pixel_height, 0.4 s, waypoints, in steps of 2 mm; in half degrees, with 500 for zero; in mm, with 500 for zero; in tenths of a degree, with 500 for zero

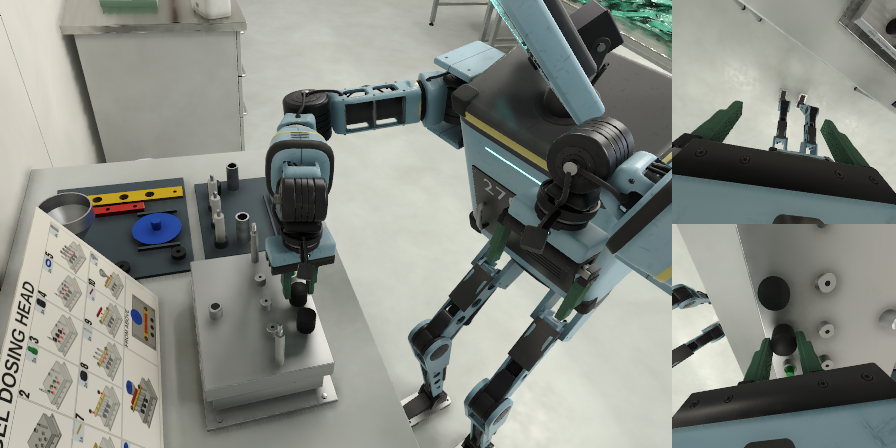R -10 695 614, 0 100 -1, -94 0 -35, 33. L 308 490 471, 1 100 0, -57 0 82, 110. Base. Camera 1612, 6 65 75, 100 -8 0

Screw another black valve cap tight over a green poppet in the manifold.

R297289458499603498490 L527281561500500501500 B500500500
